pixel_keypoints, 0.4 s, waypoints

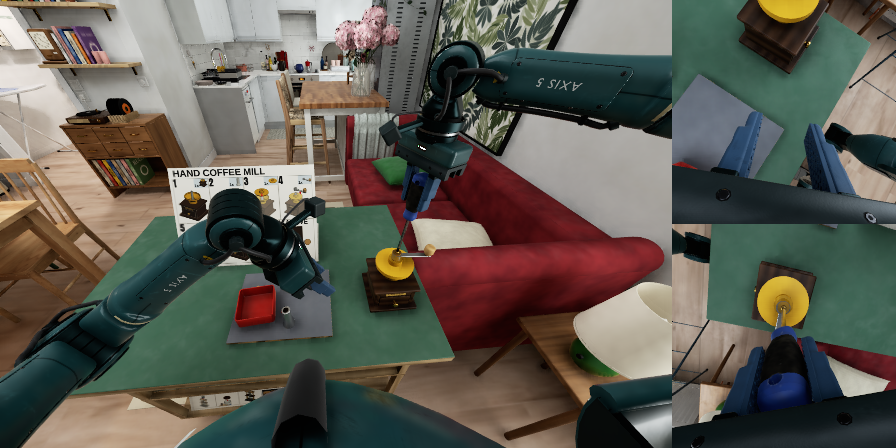R 154 -48 436, -3 75 66, -51 -58 64, 33. L -26 105 423, 46 52 72, 43 58 -69, 40. Base. Head -6 40. Camera 1407, 0 -77 -64

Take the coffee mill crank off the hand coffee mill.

R598372500583463542572462468 L446540502 B500500500 E499500
